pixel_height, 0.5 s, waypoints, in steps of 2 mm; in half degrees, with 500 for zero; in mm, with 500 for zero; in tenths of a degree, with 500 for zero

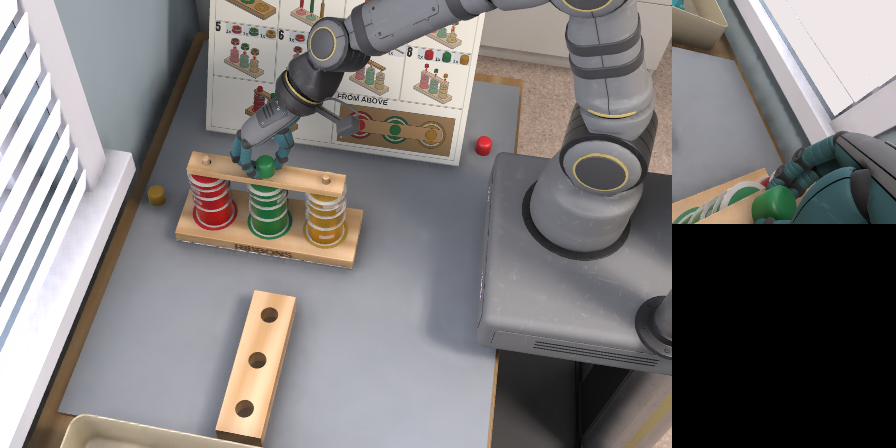R -81 918 721, 0 100 1, -96 0 -27, 18, tips 13 24 104, 20 55 105, 5 55 104. Base. Camera 1848, 1 83 56, 100 -2 0

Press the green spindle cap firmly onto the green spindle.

R265164466500500500486t503527488i498487496m500489495 B500500500
